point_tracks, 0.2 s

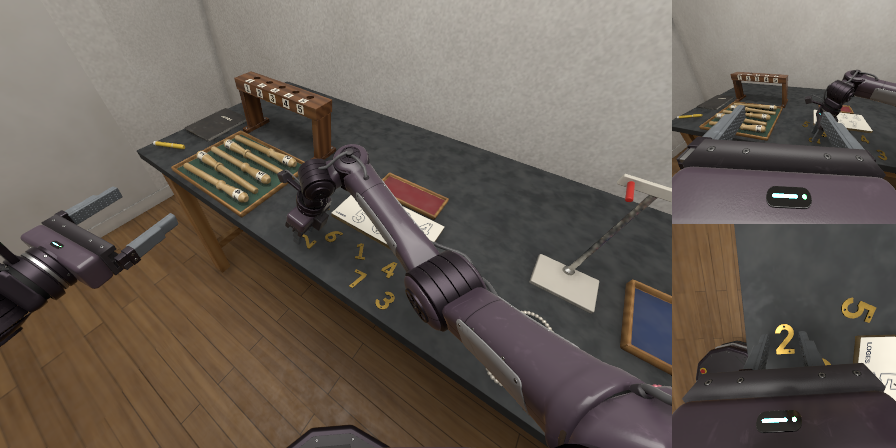R -84 24 735, -22 54 81, 57 -61 55, 42. L -309 -24 442, 42 -63 65, 90 37 -23, 110. Camera 597, 0 -67 -75
0: (309.5, 205.1, 0.638)
1: (295.3, 239.8, 0.718)
2: (310.3, 224.9, 0.752)
10: (56.3, 262.8, 0.363)
11: (169.9, 223.4, 0.427)
12: (108.5, 193.6, 0.457)

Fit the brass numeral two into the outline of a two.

0: (308.7, 205.4, 0.641)
1: (294.7, 239.9, 0.721)
2: (309.6, 225.1, 0.755)
10: (56.3, 262.9, 0.363)
11: (170.0, 223.4, 0.427)
12: (108.5, 193.5, 0.457)
